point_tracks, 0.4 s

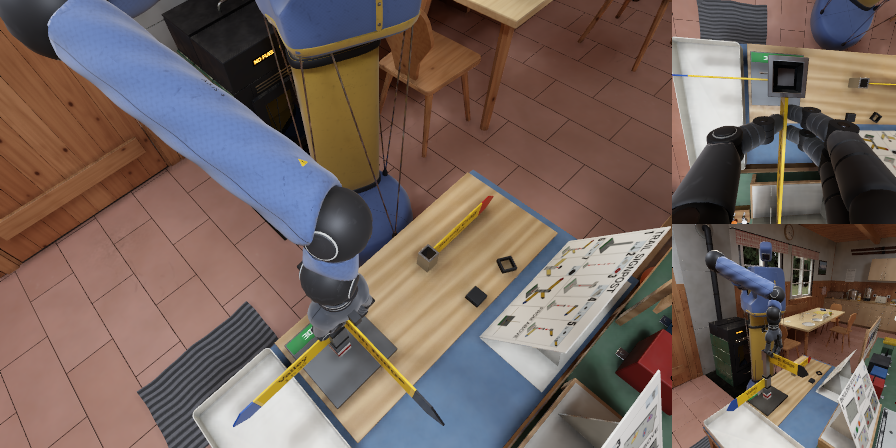R 15 177 796, 9 41 91, 74 -64 21, 0, tips 0 -10 176, 15 10 178, -15 10 178. Base. Camera 1922, -10 -52 -85
0: (337.2, 300.9, 0.687)
1: (338.8, 319.4, 0.794)
2: (346.5, 312.2, 0.798)
3: (0.000, -0.010, 0.176)
4: (0.015, 0.010, 0.178)
5: (-0.015, 0.010, 0.178)
base: (0.000, 0.000, 0.000)

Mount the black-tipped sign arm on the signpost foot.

0: (341.1, 317.5, 0.759)
1: (342.2, 332.7, 0.866)
2: (349.3, 326.0, 0.870)
3: (0.000, 0.015, 0.161)
4: (0.015, -0.011, 0.167)
5: (-0.015, -0.012, 0.167)
